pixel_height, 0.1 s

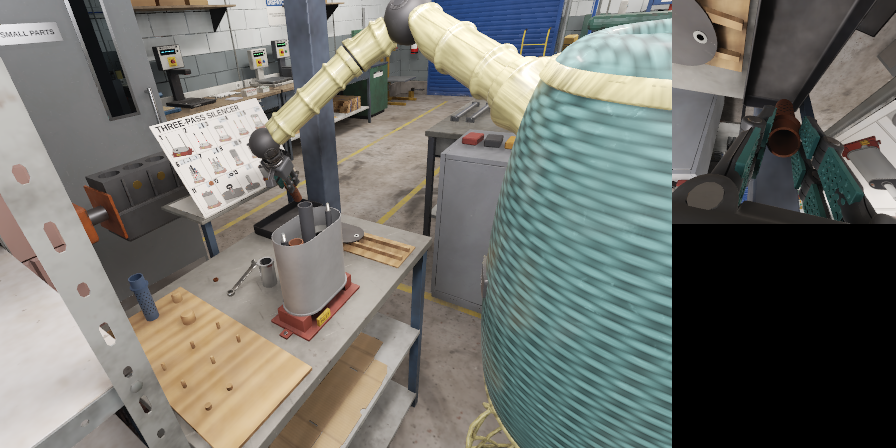R -196 463 1126, 11 78 62, -85 -25 46, 29. Base. Camera 627, -4 49 87, 100 7 0

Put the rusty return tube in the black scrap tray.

R289184148503500500496 B500500500
